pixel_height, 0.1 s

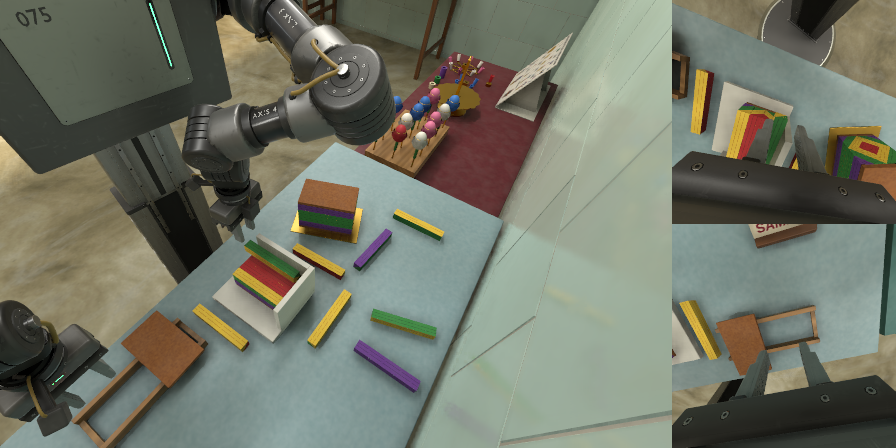R -359 585 112, 0 100 0, -56 0 -83, 42. L -178 607 444, 0 100 0, 44 0 90, 31. Base. Camera 741, 4 79 61, 100 -5 0

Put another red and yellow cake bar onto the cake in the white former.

R091384156500500500500 L248222156500454500511
